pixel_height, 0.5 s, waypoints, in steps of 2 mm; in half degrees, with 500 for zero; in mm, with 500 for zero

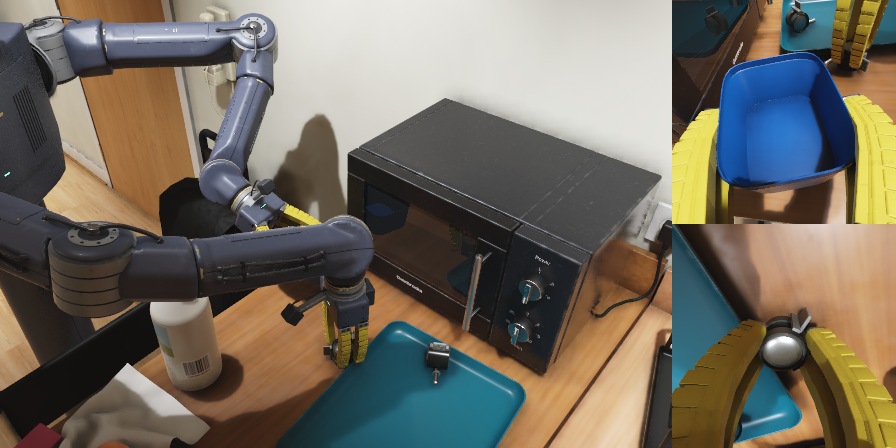R 7 794 659, 0 100 0, -34 0 94, 32. L -62 743 852, 75 40 -52, -57 0 -82, 90. Camera 1738, -1 62 79, 100 1 0

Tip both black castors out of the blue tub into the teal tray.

R343341481500500500494 L307254498500500500495
